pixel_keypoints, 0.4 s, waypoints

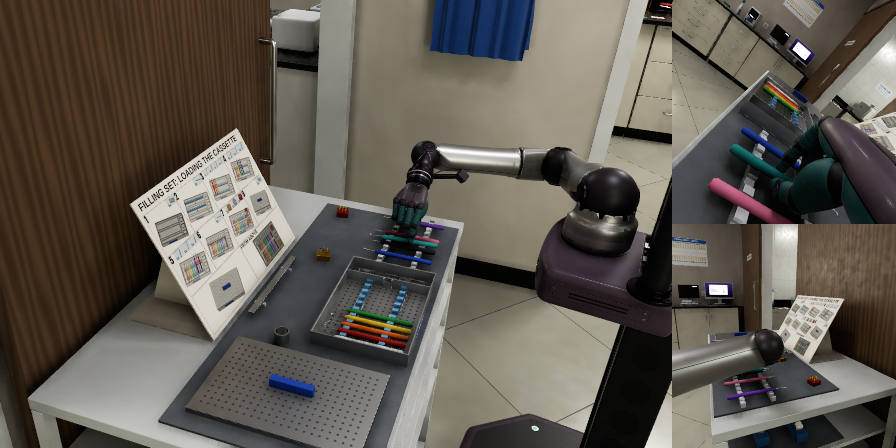R 180 34 1509, -17 98 6, -25 2 -97, 0, tips 15 38 124, 16 60 125, 7 43 71, -9 40 63, -21 39 57. Base. Camera 1646, 5 -87 -48

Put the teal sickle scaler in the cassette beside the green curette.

R579449451570525451569526450t501511496i502490497m500500495r500500495l501500497 B500500500
